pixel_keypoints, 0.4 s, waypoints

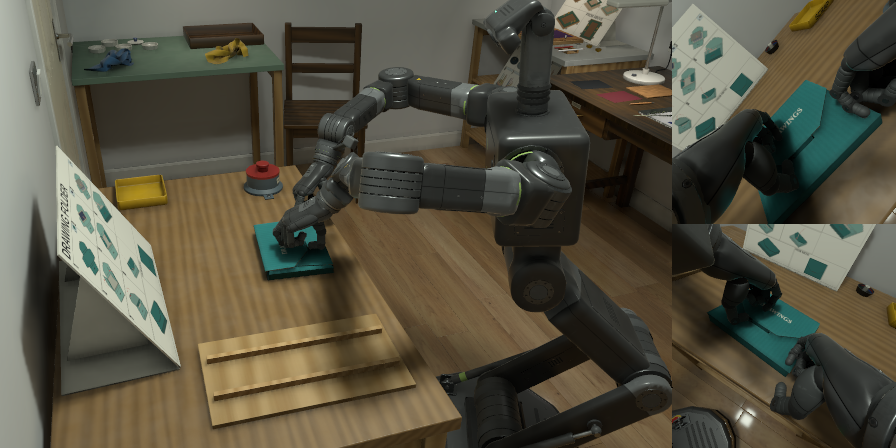R -39 -6 1544, 23 95 21, -88 30 -37, 17, tips 17 25 106, 17 70 107, 6 44 74, -10 40 66, -22 39 60. L -79 56 1429, -6 87 50, 100 7 0, 20, tips 17 -22 106, 17 -72 107, 6 -43 75, -10 -40 66, -22 -39 59. Base. Camera 783, 2 -87 -50

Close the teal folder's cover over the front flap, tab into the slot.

R469425501490493502474501501t500500500i498504503m500500500r500500500l500500500 L461466502475539500454539502t499502500i499496500m500500500r500500500l501500501 B500500500
